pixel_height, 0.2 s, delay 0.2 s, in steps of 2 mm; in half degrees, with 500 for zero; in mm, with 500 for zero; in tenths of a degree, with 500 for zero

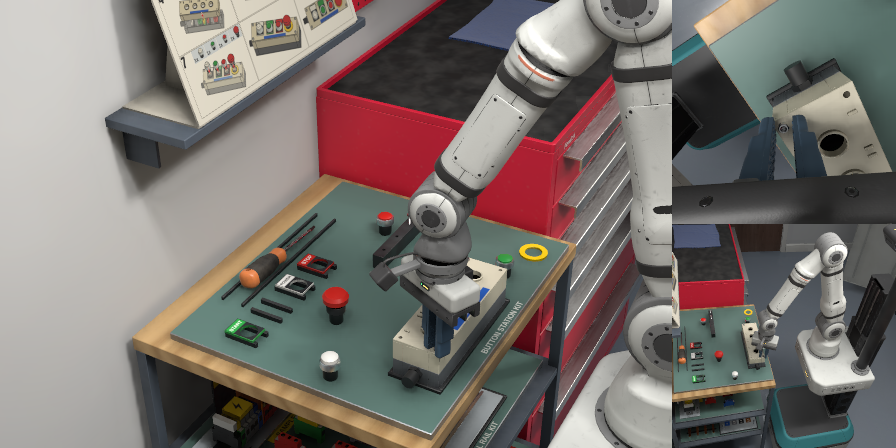R 111 911 1107, -1 100 1, -56 -1 83, 14. Base. Camera 1799, -2 54 84, 100 3 0

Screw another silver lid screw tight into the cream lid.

R436342444500395500500
